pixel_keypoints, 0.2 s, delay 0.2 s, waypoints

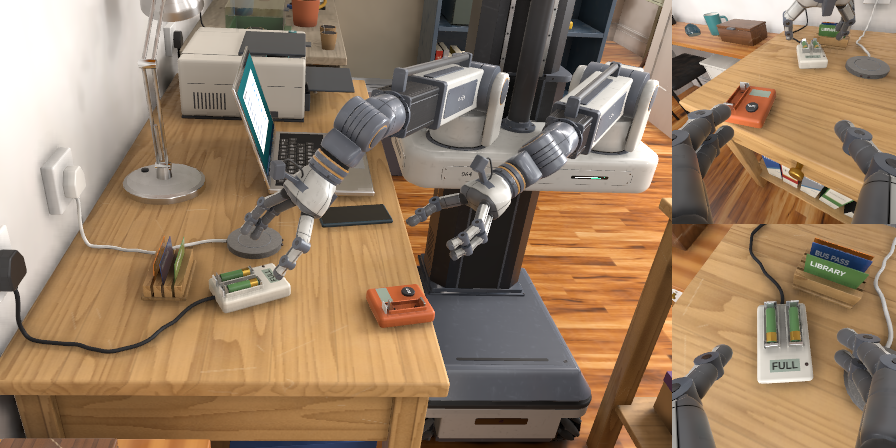R -110 39 972, -61 78 15, -46 -50 73, 101, tips 0 -60 145, 12 58 146, -12 58 147. L 167 15 1039, -81 55 -21, -47 -39 80, 100, tips 0 59 146, 12 -58 147, -12 -58 147. Camera 1343, 5 -87 -50

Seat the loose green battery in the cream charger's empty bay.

R470464507439582512413525505t500508501i500494501m500494501 L651455499576491502619535497t500500500i500499500m500500500
